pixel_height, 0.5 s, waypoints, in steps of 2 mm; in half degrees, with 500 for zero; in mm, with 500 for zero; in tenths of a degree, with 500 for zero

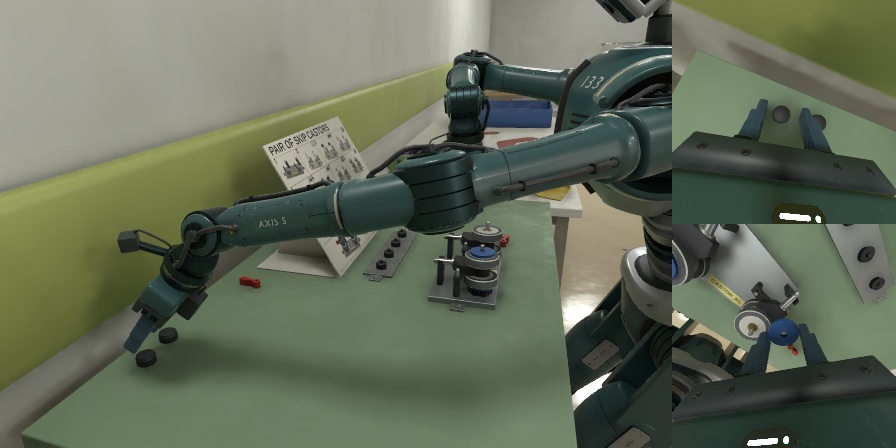R 255 312 963, 11 99 10, -64 -1 77, 41. L -302 388 640, -61 79 10, 17 1 98, 45. Base. Camera 1290, -1 34 94, 100 4 0

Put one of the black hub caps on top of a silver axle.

R487209489500480500490 L143332451 B501500500
